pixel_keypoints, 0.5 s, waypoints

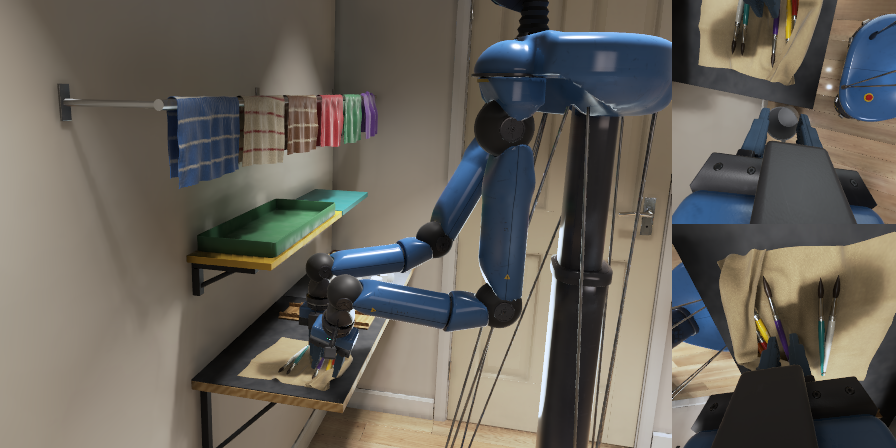R -45 327 1548, -3 97 22, -97 -9 24, 17. L -22 322 1360, -18 81 56, 92 34 -19, 41. Base. Camera 1468, 2 -98 -22

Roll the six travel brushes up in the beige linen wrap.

R480630493486698493473695492 L499652501502717500477702500 B500500500
